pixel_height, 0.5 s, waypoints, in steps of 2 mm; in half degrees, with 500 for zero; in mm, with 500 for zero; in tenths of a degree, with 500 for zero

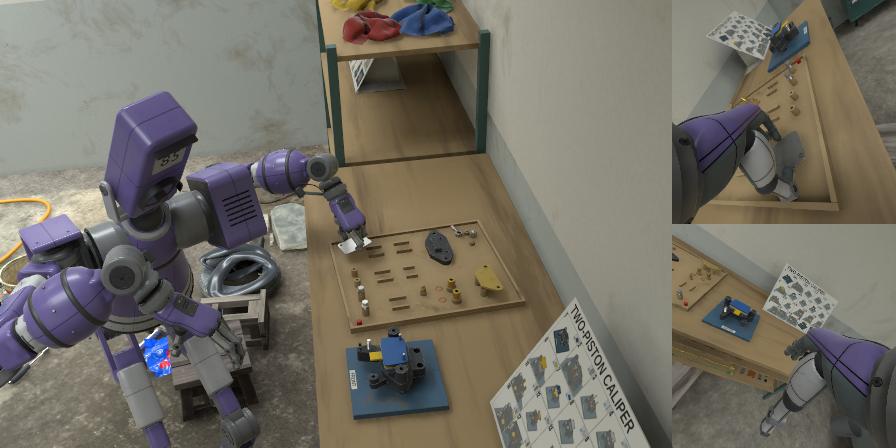R -298 925 1004, 1 100 0, 99 -1 -14, 96, tips 15 -12 123, 21 106 124, 4 106 125, -13 107 122. L -42 1158 1634, 12 99 8, -51 0 86, 29, tips 17 -17 108, 16 -77 109, 6 -44 66, -10 -42 59. Base. Camera 2014, -4 55 83, 100 7 0

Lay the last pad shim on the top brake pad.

L355249440499526502485t500496498i501504498m500500501r500500501 B500500500
